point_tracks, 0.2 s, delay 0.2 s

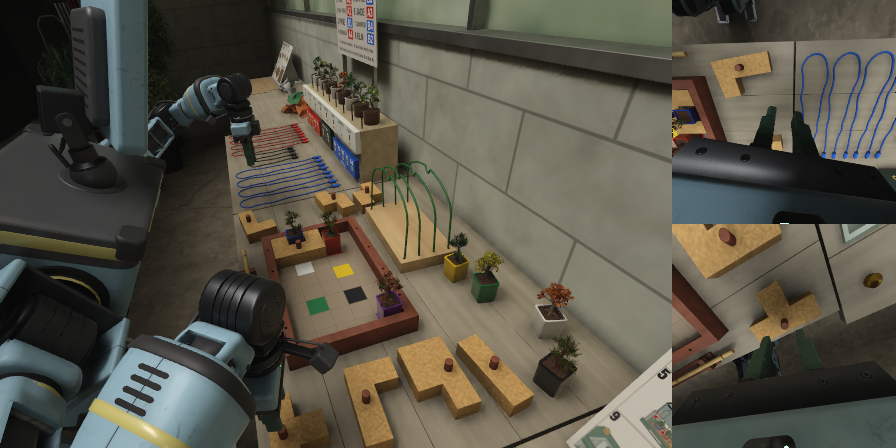R -86 262 495, 7 83 55, 4 55 -83, 34. L -259 -198 1063, 8 83 55, -4 -55 84, 23. Base. Camera 601, -8 -83 -56
0: (258.5, 354.5, 0.428)
1: (276.3, 388.7, 0.517)
2: (272.3, 426.2, 0.472)
10: (241.2, 119.3, 0.997)
11: (251.4, 155.7, 1.080)
12: (249.2, 161.1, 1.045)
base: (0.000, 0.000, 0.000)

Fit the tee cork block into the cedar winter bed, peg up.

0: (258.4, 356.5, 0.430)
1: (275.9, 390.1, 0.519)
2: (272.0, 427.7, 0.474)
